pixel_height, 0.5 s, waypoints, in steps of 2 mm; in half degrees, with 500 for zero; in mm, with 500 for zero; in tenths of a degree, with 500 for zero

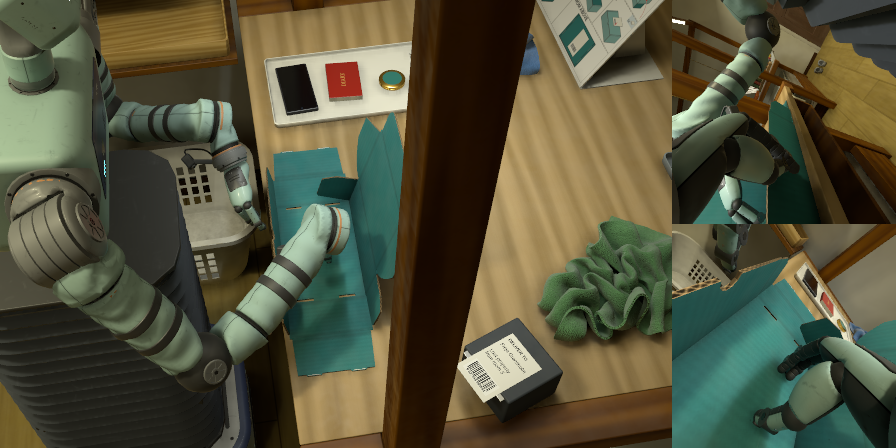R -30 1267 928, 10 100 1, -2 -1 100, 48, tips 14 8 105, 18 69 106, 3 70 105. L -161 1228 948, 37 92 -15, -22 24 94, 0, tips 9 -45 100, 16 -33 99, 4 -48 107. Base. Camera 2082, -1 79 61, 100 1 0

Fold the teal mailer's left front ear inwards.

R328247403500501500501t503501501i500503500m500500500 L253196416490505493500t500506503i507493503m498502499 B501501500
